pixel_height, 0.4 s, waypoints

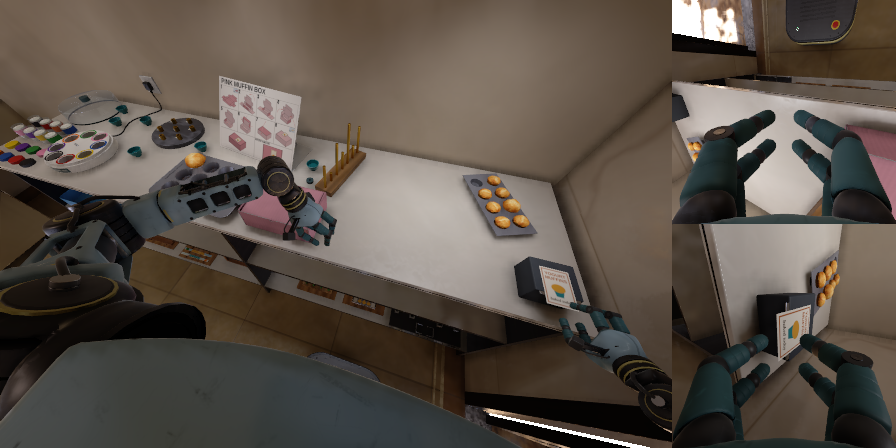R 594 582 126, 25 57 78, 18 -82 55, 32, tips 18 -24 131, 19 24 131, -19 25 132, -19 -24 132. L -36 524 325, 41 90 -11, -86 43 28, 18, tips 19 18 132, 19 -17 131, -19 -17 131, -19 17 131. Base. Head 18 55. Camera 694, 0 82 57, 100 0 0

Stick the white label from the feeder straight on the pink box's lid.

R563305081500500500499i500500500m500500500r500500500 L322235170500500500501t500500500i500500500m500500501r500500500 B500500500
